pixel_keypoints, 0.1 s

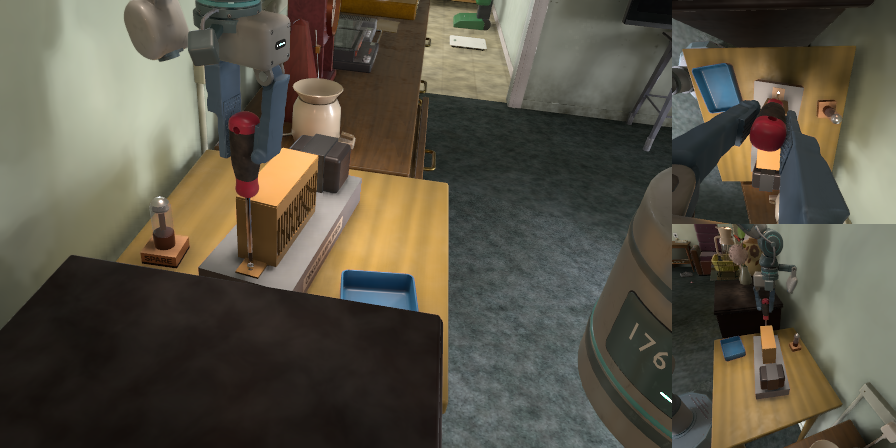R -115 -90 637, -6 82 56, -89 -30 35, 31. Base. Camera 519, 7 -83 -56

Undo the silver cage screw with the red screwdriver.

R394227504413393506384379501 B500500500
